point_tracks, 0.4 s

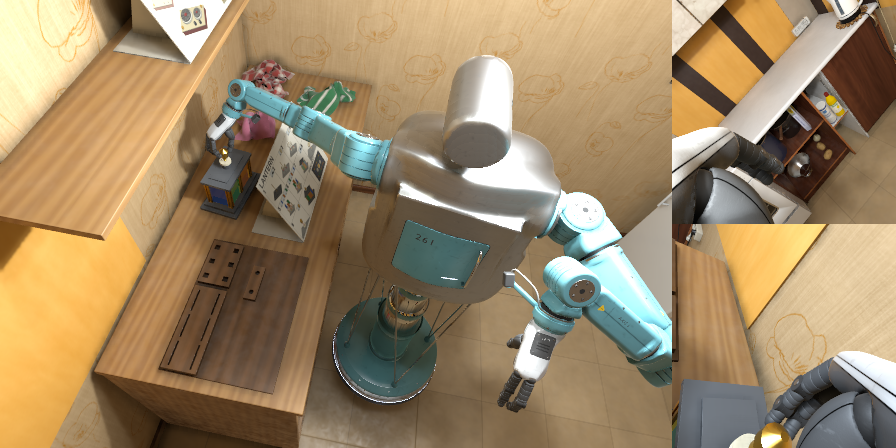R -383 -246 1433, -5 61 79, -84 41 -36, 23, tips 16 26 124, 24 64 125, 7 64 125. L 330 283 806, -7 57 82, 33 -76 56, 96, tips 15 12 123, 21 -106 124, 4 -106 125. Base. Camera 1271, 7 -57 -82
0: (216.0, 122.2, 1.338)
1: (228.1, 148.2, 1.441)
2: (216.3, 152.6, 1.426)
3: (0.016, 0.026, 0.124)
4: (0.024, 0.064, 0.125)
5: (0.007, 0.064, 0.125)
10: (536.4, 350.4, 0.708)
11: (510.7, 343.1, 0.838)
12: (504.7, 401.4, 0.773)
13: (0.015, 0.012, 0.123)
14: (0.021, -0.106, 0.124)
15: (0.004, -0.106, 0.125)
base: (0.000, 0.000, 0.000)

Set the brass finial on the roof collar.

0: (216.1, 124.3, 1.344)
1: (226.4, 150.9, 1.444)
2: (218.7, 153.7, 1.434)
3: (0.018, 0.041, 0.120)
4: (0.023, 0.055, 0.123)
5: (0.006, 0.057, 0.122)
10: (536.5, 350.5, 0.708)
11: (510.8, 343.2, 0.838)
12: (504.8, 401.4, 0.773)
